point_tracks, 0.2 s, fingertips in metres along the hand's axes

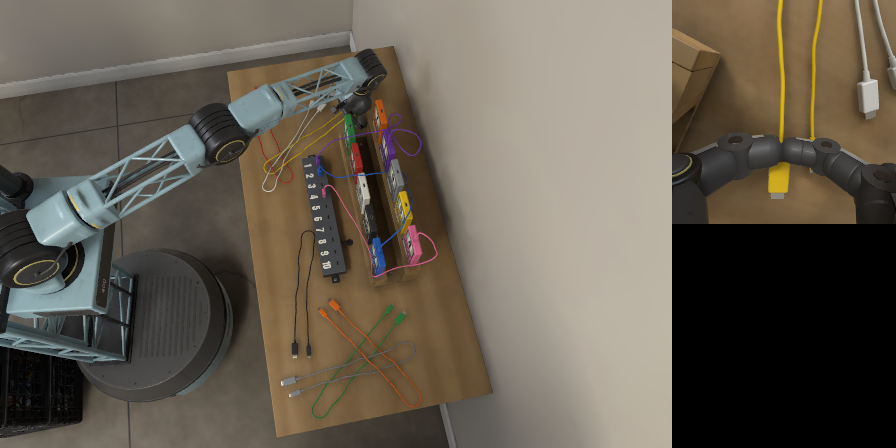R 37 -358 1620, -19 25 95, -59 -80 10, 0, tips 0 -13 158, 30 106 171, 0 6 160, -30 103 173. Base. Camera 1420, 0 -35 -94
0: (354.5, 96.5, 1.507)
1: (348.1, 117.0, 1.619)
2: (344.5, 112.3, 1.621)
3 thumb: (0.000, -0.013, 0.158)
4 index: (0.030, 0.106, 0.171)
5 middle: (0.000, 0.006, 0.160)
6 ring: (-0.030, 0.103, 0.173)
base: (0.000, 0.000, 0.000)

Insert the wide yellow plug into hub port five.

0: (354.5, 96.5, 1.506)
1: (348.1, 117.0, 1.619)
2: (344.5, 112.3, 1.621)
3 thumb: (0.000, -0.008, 0.155)
4 index: (0.030, 0.100, 0.174)
5 middle: (0.000, -0.002, 0.155)
6 ring: (-0.030, 0.097, 0.175)
